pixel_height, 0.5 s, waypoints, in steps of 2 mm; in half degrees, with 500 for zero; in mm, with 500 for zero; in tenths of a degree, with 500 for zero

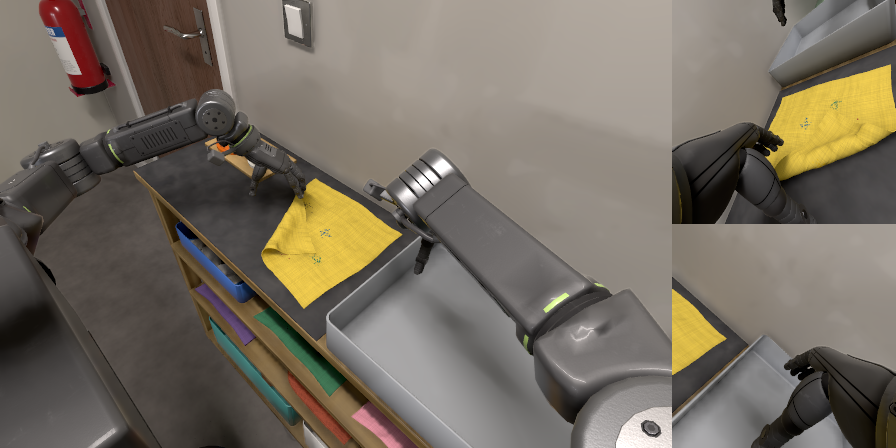R 162 440 407, 0 100 0, 71 0 71, 81, tips 13 -10 103, 18 89 104, 3 90 105, -11 90 102, -24 88 86. L -117 529 650, -1 100 1, -100 -1 0, 81, tips 13 11 103, 18 -89 104, 4 -90 105, -11 -90 102, -23 -86 87. Base. Camera 1402, 1 69 72, 100 -1 0

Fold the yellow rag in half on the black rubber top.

R438250481500500500500 L296227432500532500500t500500500i500500500m500500500r500500499l499498499 B500500500
